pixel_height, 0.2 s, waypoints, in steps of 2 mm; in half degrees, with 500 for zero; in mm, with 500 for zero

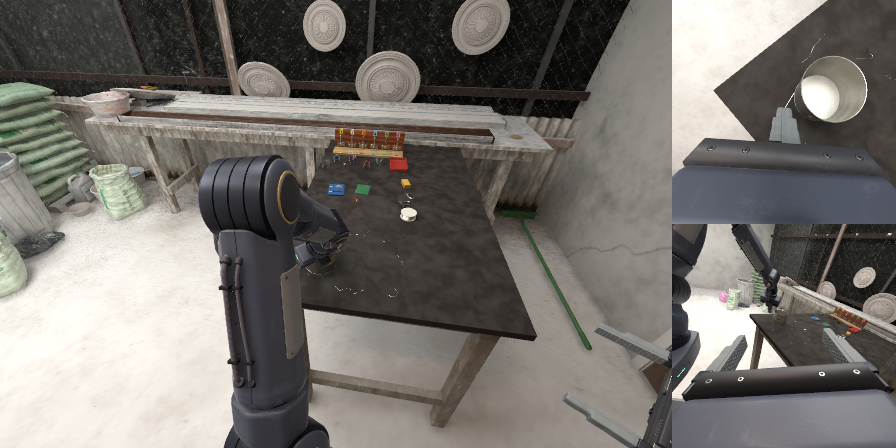R 367 415 205, -69 7 72, 66 -34 67, 110. L -80 586 583, -30 87 40, 81 0 59, 0. Camera 1473, 0 61 79, 100 0 0

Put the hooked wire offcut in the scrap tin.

R591365529 L309247464497501498500
